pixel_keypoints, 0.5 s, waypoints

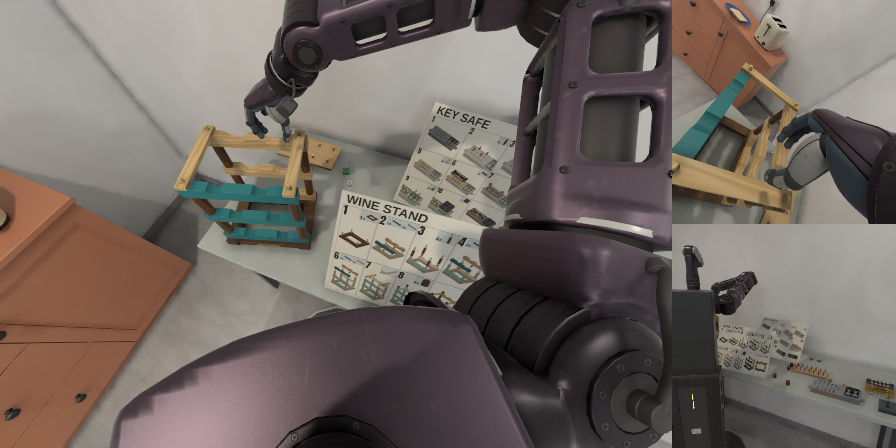R -123 -178 442, 3 40 92, -95 -29 15, 38, tips 13 14 104, 20 64 105, 5 64 106, -8 34 55, -18 33 49. Base. Camera 642, 0 -45 -89

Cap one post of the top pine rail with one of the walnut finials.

R416272500450369500424360500t500500500i500501500m500500500r500500500l500500500 B491522352
